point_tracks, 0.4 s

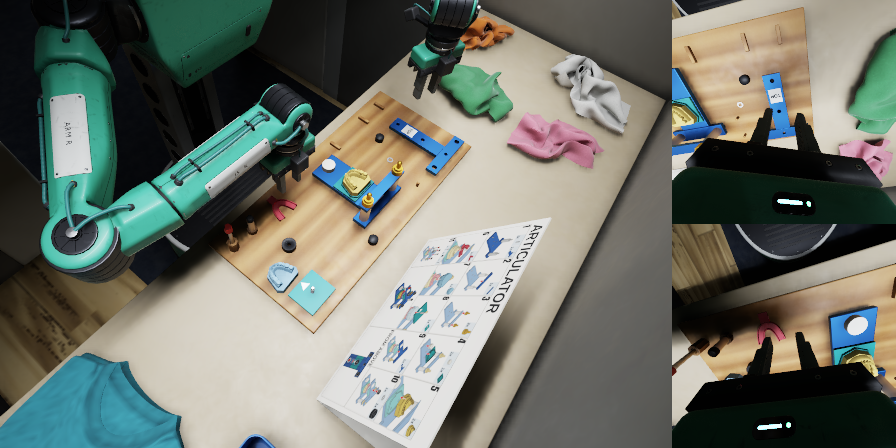R -103 -93 887, -7 50 86, 68 -61 41, 34. L 209 -315 957, -7 49 87, 86 -41 29, 33. Base. Camera 1612, 7 -49 -87
0: (286.2, 143.5, 0.783)
1: (278.7, 187.3, 0.876)
2: (296.9, 173.3, 0.898)
10: (438.7, 44.7, 0.852)
11: (432.9, 85.4, 0.965)
12: (414.8, 92.5, 0.949)
base: (0.000, 0.000, 0.000)

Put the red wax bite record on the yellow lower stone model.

0: (265.4, 148.8, 0.785)
1: (260.4, 192.4, 0.877)
2: (278.0, 177.5, 0.900)
10: (438.8, 44.8, 0.853)
11: (433.0, 85.5, 0.965)
12: (414.9, 92.6, 0.949)
base: (0.000, 0.000, -0.001)
